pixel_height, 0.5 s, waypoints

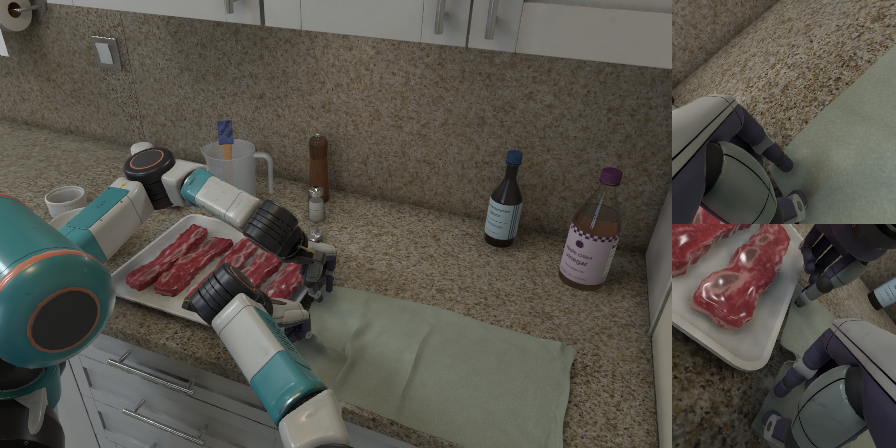R -89 683 680, 13 99 -6, 50 -1 87, 2, tips 15 33 120, 16 62 122, 6 36 87, -8 31 78, -18 32 70. L -22 684 842, 10 99 -7, -51 -1 -86, 6, tips 15 -29 121, 16 -64 123, 6 -36 87, -9 -32 78, -19 -32 71. Camera 698, 0 53 85, 100 0 0

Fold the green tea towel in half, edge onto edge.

R279353016500501499521t500486501i499513500m500500500r500500500l501500500 L330284014500500500520t500516500i500500500m500500499r500501499l501500500
